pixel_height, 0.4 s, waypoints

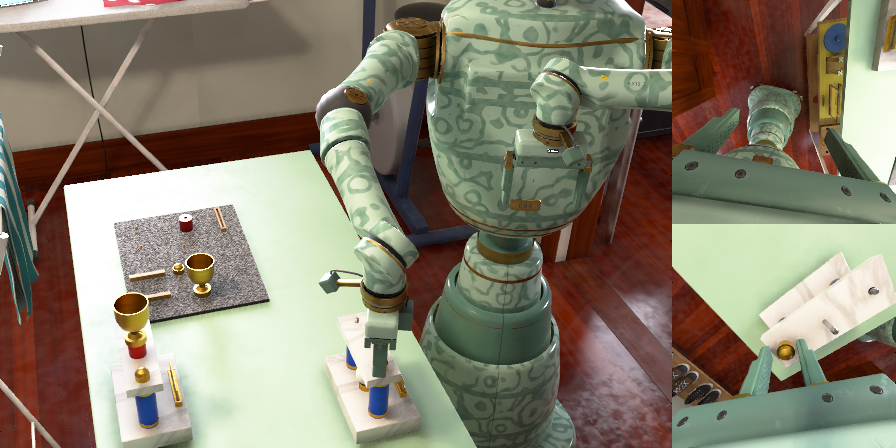R 83 993 1040, 0 100 -1, 10 1 99, 33. L 362 856 1297, 0 100 0, -100 0 5, 110. Base. Camera 1139, 1 58 82, 100 -1 0

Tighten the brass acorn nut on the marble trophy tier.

R379359145501388501500 L541197282 B500500500
